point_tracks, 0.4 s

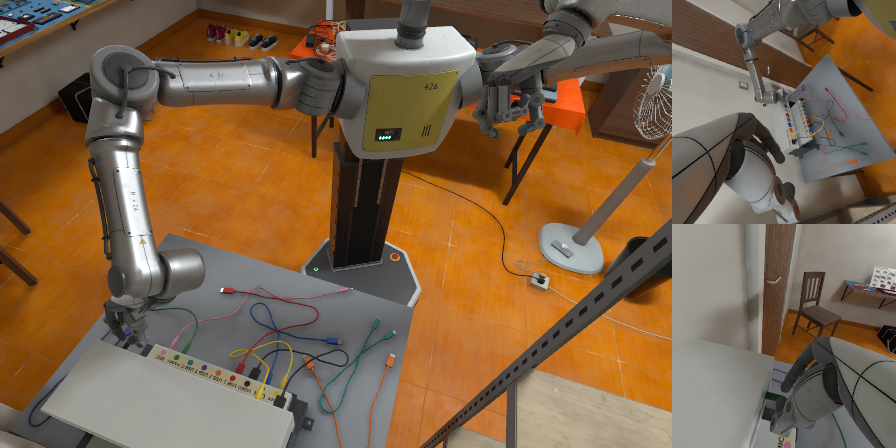R -418 235 750, -18 89 42, -91 -31 27, 1, tips 18 39 121, 19 64 123, 7 48 68, -11 47 60. L 285 -146 613, 8 94 34, 100 -9 2, 16, tips 16 -28 122, 17 -73 124, 7 -47 80, -11 -43 71. Base. Camera 923, 4 -65 -76
0: (124.2, 291.2, 0.699)
1: (131.7, 341.6, 0.747)
2: (123.6, 337.4, 0.753)
3: (0.018, 0.039, 0.121)
4: (0.019, 0.064, 0.123)
5: (0.007, 0.048, 0.068)
6: (-0.011, 0.047, 0.060)
10: (514.1, 54.8, 0.573)
11: (518.6, 133.3, 0.613)
12: (497.0, 135.1, 0.613)
13: (0.016, -0.028, 0.122)
14: (0.017, -0.073, 0.124)
15: (0.007, -0.047, 0.080)
16: (-0.011, -0.043, 0.071)
base: (0.000, 0.000, 0.000)

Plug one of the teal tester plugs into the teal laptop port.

0: (176.3, 292.3, 0.700)
1: (169.1, 339.5, 0.750)
2: (164.0, 328.9, 0.765)
3: (0.017, 0.034, 0.121)
4: (0.018, 0.069, 0.123)
5: (0.006, 0.047, 0.079)
6: (-0.011, 0.044, 0.070)
10: (514.8, 55.0, 0.573)
11: (519.2, 133.6, 0.613)
12: (497.6, 135.4, 0.613)
13: (0.016, -0.027, 0.122)
15: (0.007, -0.047, 0.079)
